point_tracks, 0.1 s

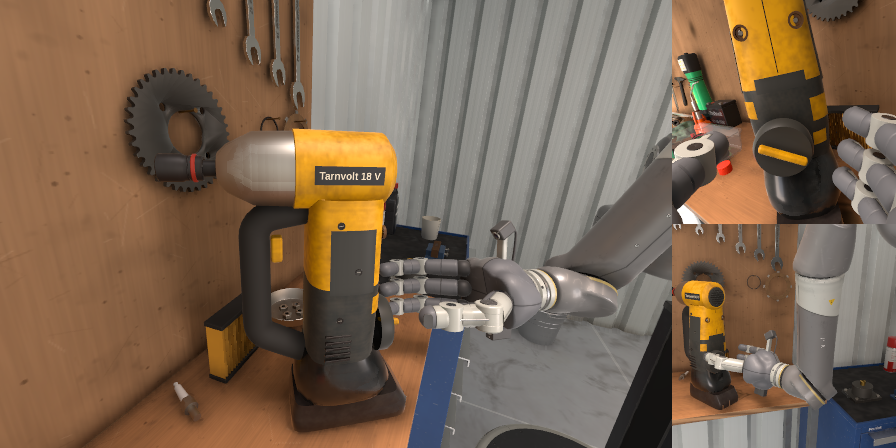R 99 101 393, -97 2 -23, -23 -4 97, 97, tips 0 -61 176, 30 59 178, 0 59 178, -30 59 178. Camera 366, 4 -95 -30
0: (488.5, 292.8, 0.421)
1: (435.0, 314.7, 0.337)
2: (391.9, 288.4, 0.450)
3: (0.000, -0.061, 0.176)
4: (0.030, 0.059, 0.178)
5: (0.000, 0.059, 0.178)
6: (-0.030, 0.059, 0.178)

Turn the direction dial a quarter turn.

0: (482.8, 293.4, 0.419)
1: (421.9, 312.1, 0.346)
2: (389.2, 291.1, 0.436)
3: (0.000, -0.050, 0.176)
4: (0.030, 0.048, 0.178)
5: (0.000, 0.046, 0.178)
6: (-0.030, 0.047, 0.178)
